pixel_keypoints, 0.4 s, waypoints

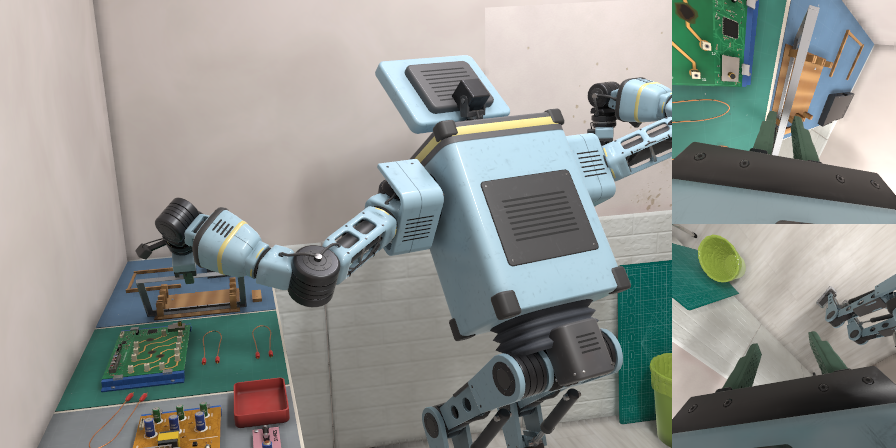R 761 -158 2052, 6 97 24, -33 24 -91, 67. L -338 114 1659, -5 59 81, -14 -80 58, 22. Base. Camera 1411, -6 -97 -24

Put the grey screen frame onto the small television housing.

R765353500 L347532505353564505354587505 B500500500
